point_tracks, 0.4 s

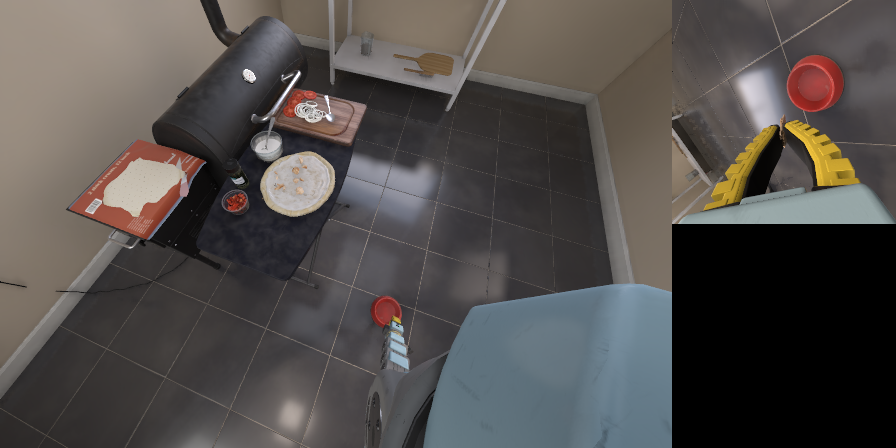R 277 463 1074, 24 -10 97, -37 91 18, 2. Base. Camera 1457, 0 -42 -91
0: (392.9, 334.0, 0.958)
1: (393.7, 317.7, 1.072)
2: (391.8, 321.5, 1.076)
base: (0.000, 0.000, 0.000)

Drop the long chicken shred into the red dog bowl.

0: (391.1, 333.7, 0.992)
1: (391.9, 318.1, 1.106)
2: (390.3, 321.4, 1.109)
